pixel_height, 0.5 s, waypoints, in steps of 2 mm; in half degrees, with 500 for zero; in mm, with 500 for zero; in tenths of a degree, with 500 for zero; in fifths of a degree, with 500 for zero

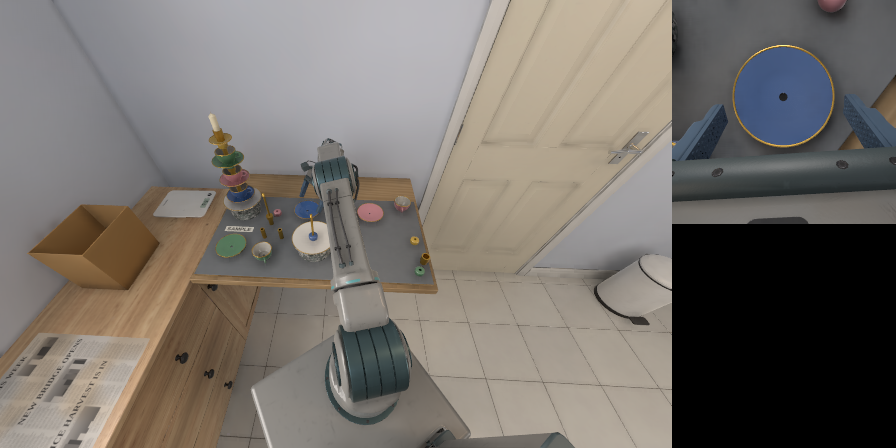R -105 678 742, -39 87 -31, -62 0 78, 110. Base. Head -31 48. Camera 1554, 0 74 67, 100 0 0

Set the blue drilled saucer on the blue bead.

R307207426501500500501 E501500
